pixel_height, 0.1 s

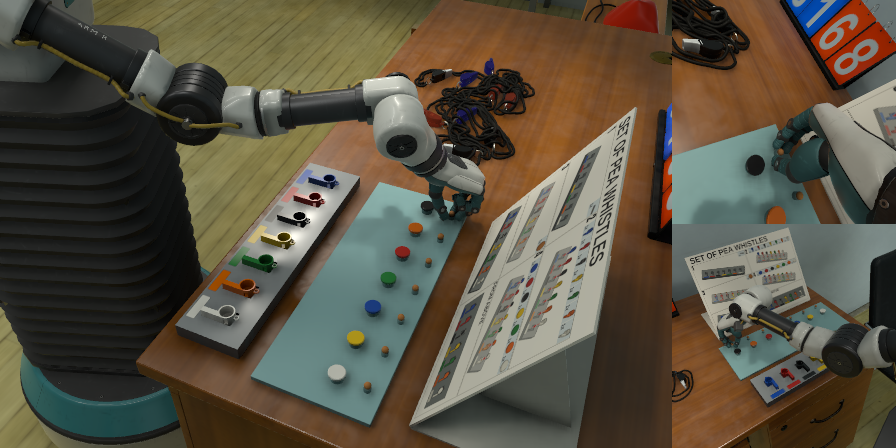R 196 678 800, 3 100 1, 96 -3 26, 7, tips 15 35 124, 24 56 125, 7 58 125, -10 40 66, -22 39 60. Camera 701, 0 66 75, 100 0 0

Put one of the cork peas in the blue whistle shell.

R450211024500500500496t500503499i500500500m500500500r500500497l501500499
